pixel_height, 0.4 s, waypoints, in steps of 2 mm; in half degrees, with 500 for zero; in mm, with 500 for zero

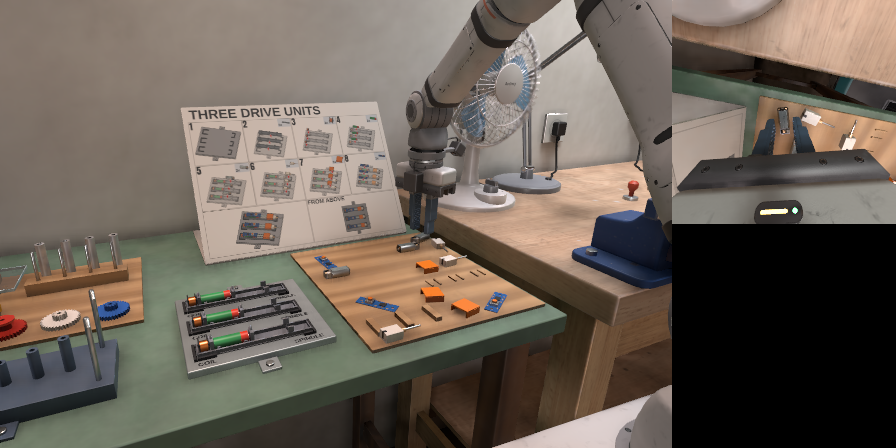R 172 293 827, 1 100 1, 65 0 -76, 25. Camera 1172, 0 33 94, 100 0 0

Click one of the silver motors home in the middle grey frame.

R420231433
